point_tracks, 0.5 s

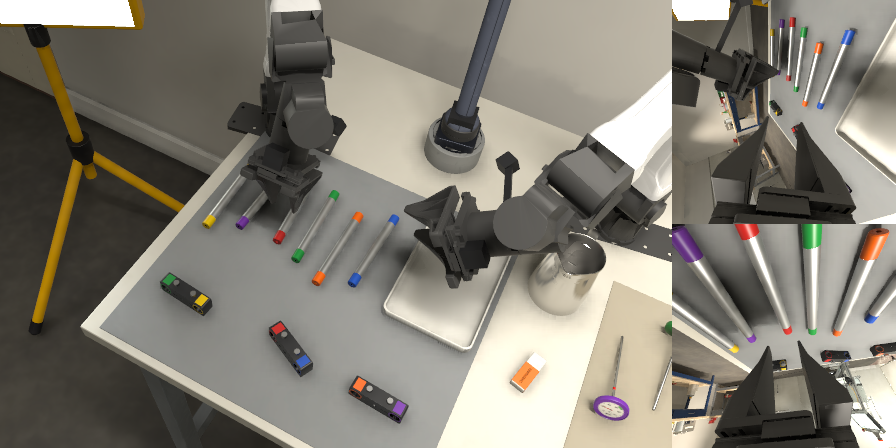R -78 -35 977, -27 85 45, 89 40 -22, 35. L 111 -5 866, -85 9 51, 37 79 49, 39. Camera 1640, 7 -58 -81
0: (303.9, 128.4, 0.923)
1: (269.0, 193.3, 0.983)
2: (300.3, 207.2, 0.971)
10: (503.8, 210.6, 0.805)
11: (423.2, 236.3, 0.880)
12: (409.7, 202.0, 0.852)

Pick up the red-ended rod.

0: (307.6, 133.1, 0.934)
1: (272.4, 199.1, 0.988)
2: (304.5, 211.7, 0.978)
